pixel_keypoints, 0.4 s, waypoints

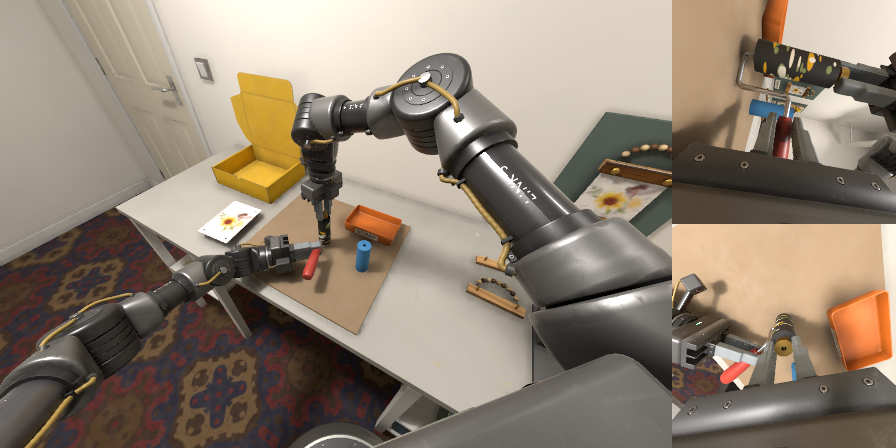R -36 -31 704, 0 72 69, 66 -52 54, 23. L -55 71 695, 97 -15 16, 0 -72 -69, 22. Base. Head -16 44. Camera 1413, 0 -72 -69

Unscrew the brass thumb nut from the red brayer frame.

R485430500488487502486477498 L437547499479532510480540488 B500500500
